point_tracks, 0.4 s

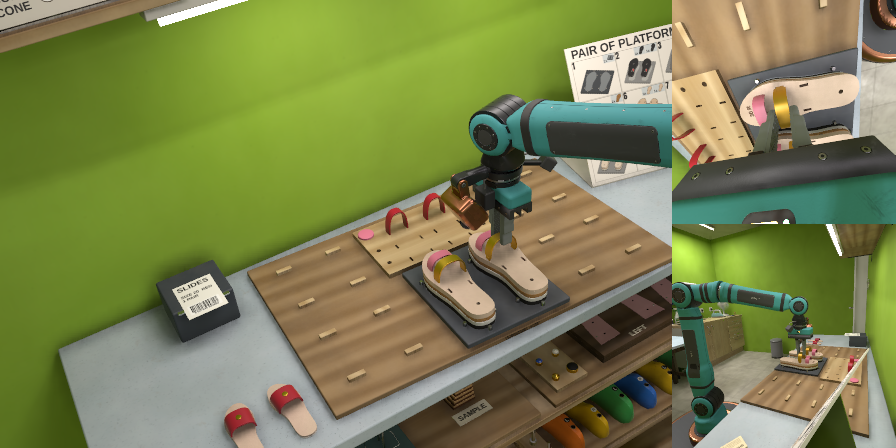R 300 18 1313, 13 80 59, 42 49 -76, 17. Camera 1746, -13 -80 -58
0: (500.4, 177.7, 1.243)
1: (494.2, 227.9, 1.328)
2: (506.5, 238.1, 1.299)

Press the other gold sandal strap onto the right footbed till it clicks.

0: (500.6, 185.5, 1.252)
1: (497.1, 237.2, 1.330)
2: (503.7, 242.7, 1.315)
